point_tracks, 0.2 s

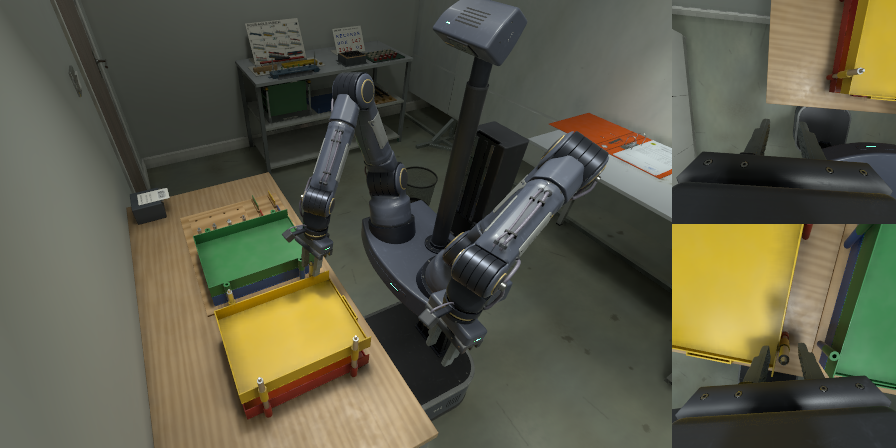R -74 127 1112, -13 82 55, -68 -48 56, 40. L 211 256 773, -13 79 60, -44 -59 68, 40. Base. Camera 977, 0 -76 -65
0: (313.7, 233.1, 1.046)
1: (316.3, 271.9, 1.095)
2: (303.3, 260.8, 1.129)
10: (457.8, 310.2, 0.701)
11: (429.8, 337.1, 0.793)
12: (448.2, 361.0, 0.753)
base: (0.000, 0.000, 0.000)

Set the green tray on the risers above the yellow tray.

0: (313.6, 230.3, 1.039)
1: (316.2, 269.5, 1.088)
2: (303.1, 258.4, 1.122)
10: (454.5, 305.9, 0.702)
11: (427.0, 333.3, 0.795)
12: (445.2, 356.9, 0.754)
